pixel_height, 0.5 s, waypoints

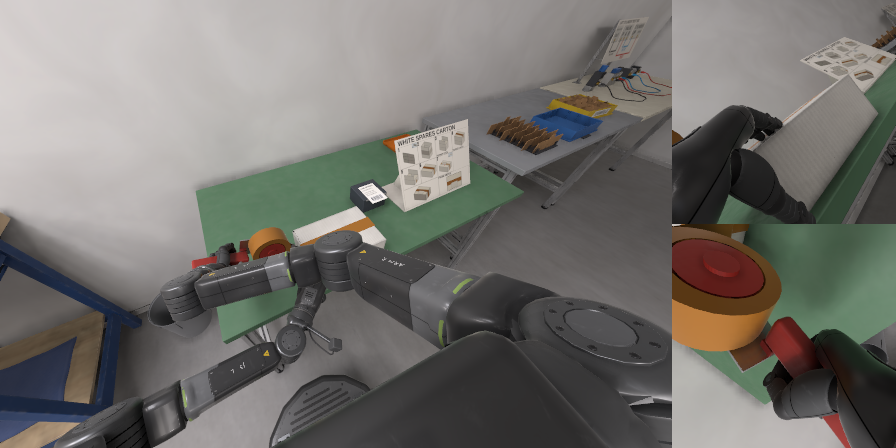R -315 507 385, -32 -1 95, 16 98 7, 0, tips 35 58 92, 19 32 78, 7 31 76, -8 28 73, -19 29 70. L -26 621 343, 22 68 70, -21 74 -64, 96, tips 15 13 123, 21 -108 123, 4 -107 125, -13 -107 122, -28 -104 102. Base. Head -24 47. Camera 690, 0 74 68, 100 0 0

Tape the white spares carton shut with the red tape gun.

R225243184500500498500t499502498i500500496m500501496r500500496l500500494 L325278061497499501494t501500501i501498498m499517503r500500500l500500500 B500500500
